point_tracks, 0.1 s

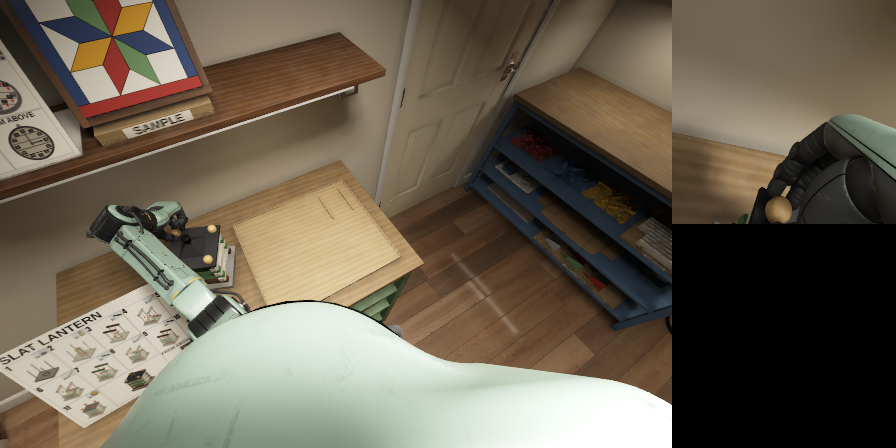R -507 25 882, 1 55 83, 1 -83 55, 21, tips 16 36 148, 32 76 150, 8 77 150, -13 51 68. Base. Camera 936, 0 -55 -83
0: (153.3, 208.4, 0.782)
1: (171.9, 236.7, 0.871)
2: (176.2, 225.5, 0.894)
3: (0.016, 0.036, 0.148)
4: (0.032, 0.076, 0.150)
5: (0.008, 0.077, 0.150)
6: (-0.013, 0.051, 0.068)
base: (0.000, 0.000, 0.000)

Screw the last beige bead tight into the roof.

0: (153.8, 208.3, 0.782)
1: (174.0, 237.1, 0.870)
2: (174.7, 225.0, 0.895)
3: (0.017, 0.034, 0.148)
4: (0.032, 0.078, 0.150)
5: (0.008, 0.079, 0.149)
6: (-0.013, 0.050, 0.070)
